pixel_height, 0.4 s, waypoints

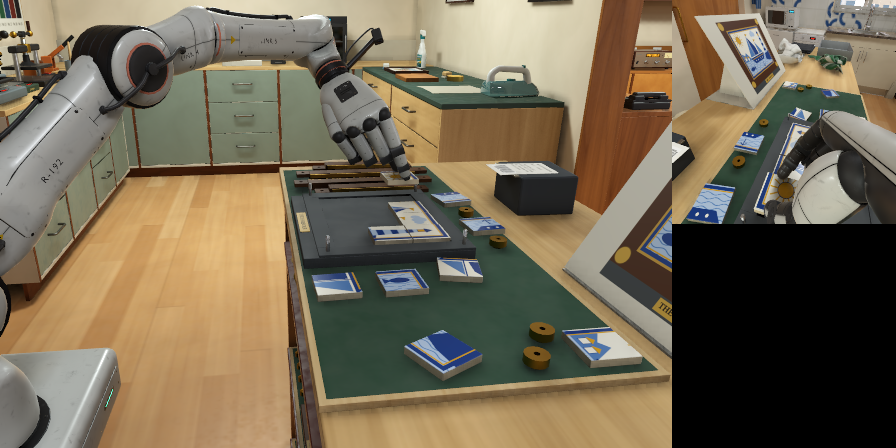R 117 256 970, 50 87 8, 13 1 -99, 19, tips 21 38 177, 23 93 178, 9 64 89, -14 61 79, -31 59 72. Base. Camera 346, 0 36 93, 100 -1 0

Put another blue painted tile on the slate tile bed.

R396177070508503501485t502522494i502479494m500500500r500500499l501499500 B500499500
